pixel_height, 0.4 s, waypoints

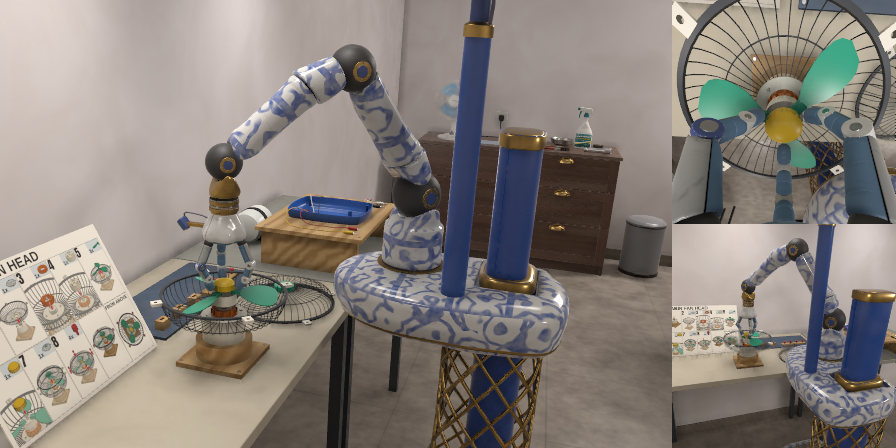R -211 512 1311, 0 100 0, 70 0 71, 51, tips 0 -33 146, 29 17 147, -29 17 147. Base. Camera 682, 1 28 96, 100 -4 0

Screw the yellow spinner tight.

R223280169500408500501t500500500i500500500m500500500 B500500500
